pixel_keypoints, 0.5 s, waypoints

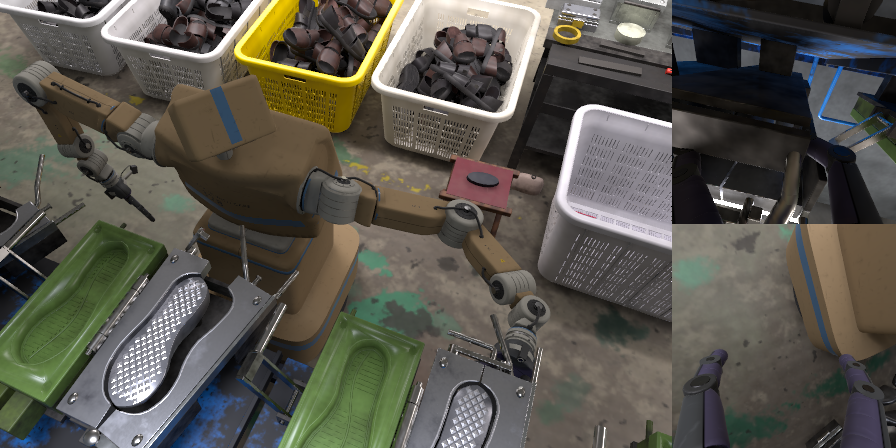R -648 -48 1704, 32 57 75, 70 39 -59, 126, tips 0 -74 146, 0 74 147. L 292 334 921, -47 61 -64, 84 52 -12, 91, tips 0 12 146, 0 -96 134. Camera 1694, 0 -60 -80

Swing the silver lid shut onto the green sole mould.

R282443500295465500316490500 L684698483697798472639757494t500485497i500486488
